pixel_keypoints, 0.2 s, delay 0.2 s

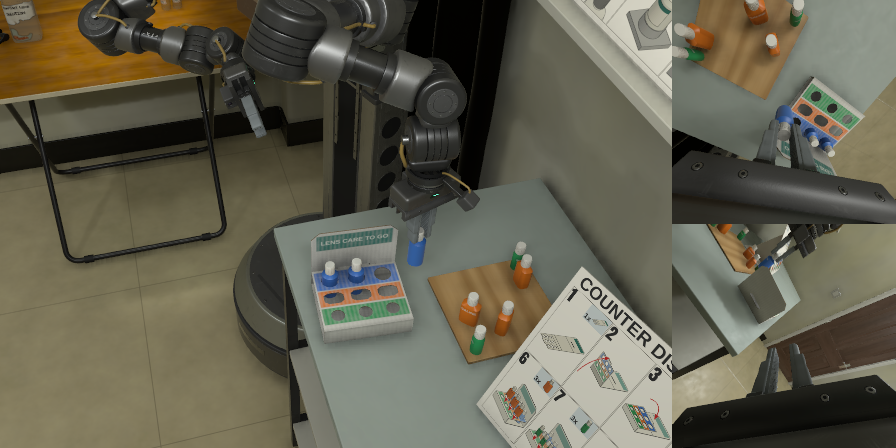R -152 -189 1474, 34 83 -44, -17 -41 -90, 17. L 144 14 1302, -1 70 71, -85 37 -38, 17. Base. Camera 1964, 2 -70 -71

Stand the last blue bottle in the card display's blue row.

R405286500424362500419347500 L553448530540526530556517527 B500500500
